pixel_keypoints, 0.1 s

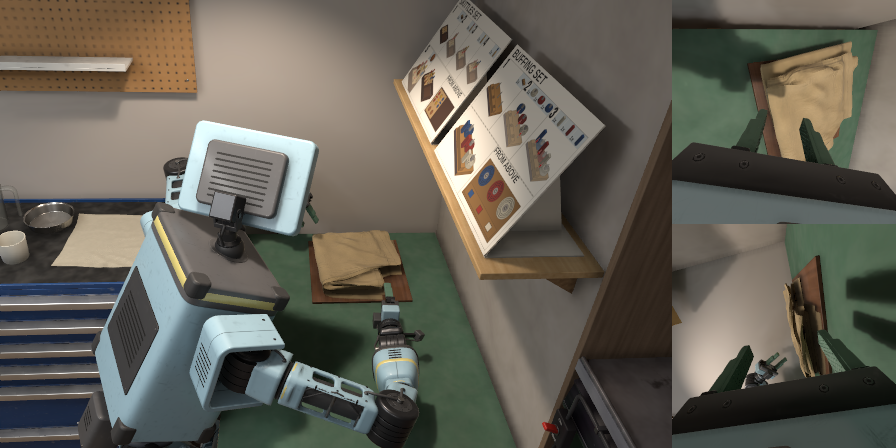R 148 225 1732, -1 -50 87, -4 87 50, 90. L -93 -10 1974, 46 72 52, 86 -22 -46, 46. Base. Camera 1241, 4 -83 -56

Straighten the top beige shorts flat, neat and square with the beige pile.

R552651500550590500547634500 L452461507479494508462503505 B500500500
